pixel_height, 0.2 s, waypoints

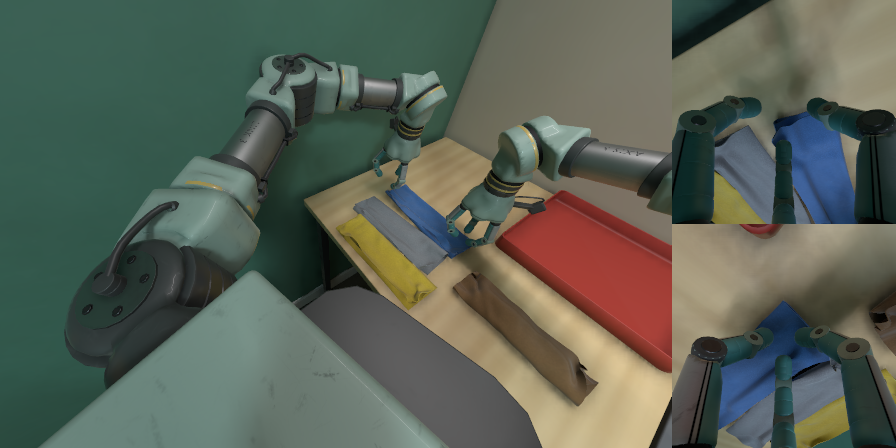R 317 442 332, 0 100 0, -69 0 -72, 25, tips 0 -20 146, 18 10 147, -18 10 147. L 164 430 540, -8 99 13, 78 -2 63, 50, tips 0 33 146, 28 -16 147, -28 -17 146. Base. Camera 481, 0 77 64, 100 0 0

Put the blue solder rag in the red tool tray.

R465233043500495500499t500501500i499500500m500500500 L392176052495519500500t500500500i500500500m500500500 B500500500
